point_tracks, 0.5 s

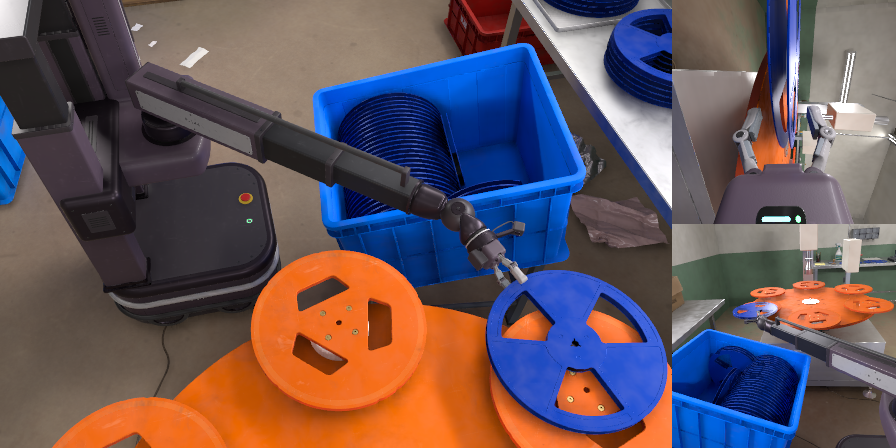R 368 125 1204, 54 74 -40, 7 -51 -86, 50. Camera 1809, -1 -60 -80
0: (478.5, 240.0, 1.252)
1: (510.3, 291.5, 1.234)
2: (521.7, 277.2, 1.174)

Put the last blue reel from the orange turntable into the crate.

0: (485.6, 244.5, 1.245)
1: (517.3, 296.6, 1.227)
2: (529.0, 282.5, 1.167)
